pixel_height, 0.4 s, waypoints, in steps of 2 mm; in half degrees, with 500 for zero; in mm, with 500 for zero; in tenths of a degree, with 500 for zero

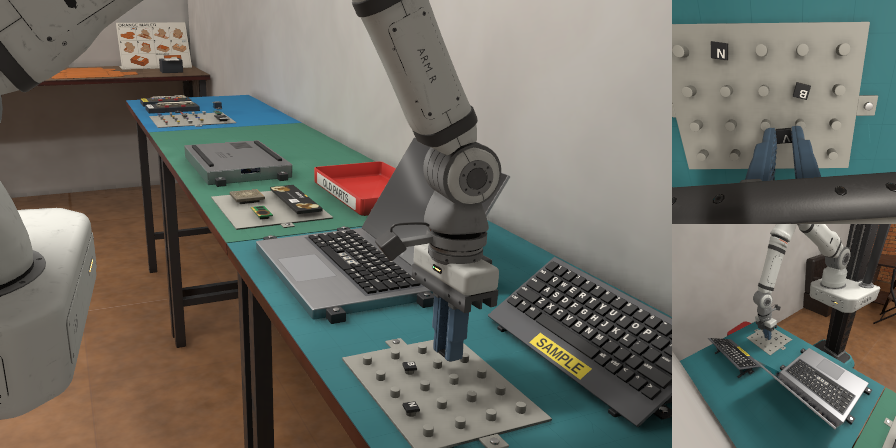R 142 413 751, -1 100 0, -44 0 90, 15. Base. Camera 1256, 0 32 95, 100 -1 0

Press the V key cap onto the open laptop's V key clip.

R400294425500503500495 B500500500
